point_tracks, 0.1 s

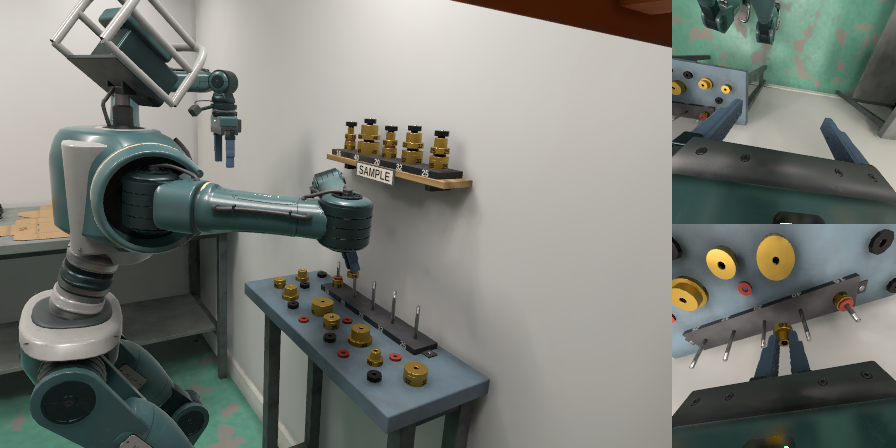R 39 97 1128, 26 88 39, -44 -25 86, 15. L -312 -178 1326, -6 97 25, -47 -25 85, 110. Base. Camera 494, 6 -97 -25
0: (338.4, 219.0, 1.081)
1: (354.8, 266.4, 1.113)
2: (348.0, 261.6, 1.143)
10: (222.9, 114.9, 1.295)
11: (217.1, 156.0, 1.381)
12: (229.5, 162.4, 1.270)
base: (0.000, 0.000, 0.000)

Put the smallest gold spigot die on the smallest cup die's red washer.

0: (328.0, 210.3, 1.120)
1: (342.6, 255.1, 1.160)
2: (338.6, 252.6, 1.176)
